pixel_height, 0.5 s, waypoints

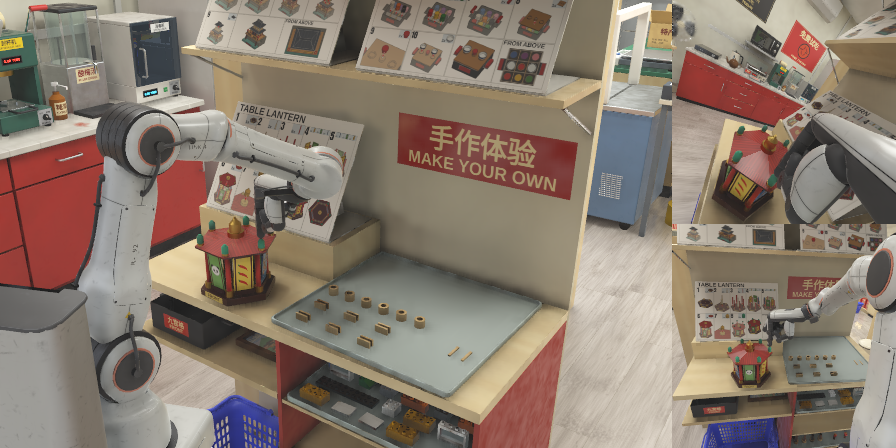R -167 653 1485, -24 94 23, -41 -32 86, 0, tips 30 62 114, 25 66 176, 9 62 106, -14 57 94, -31 55 85. Base. Camera 831, 0 39 92, 100 0 0

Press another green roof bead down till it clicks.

R261239155500500499501t500501500i499502501m500500501r500499500l500500501 B500500500
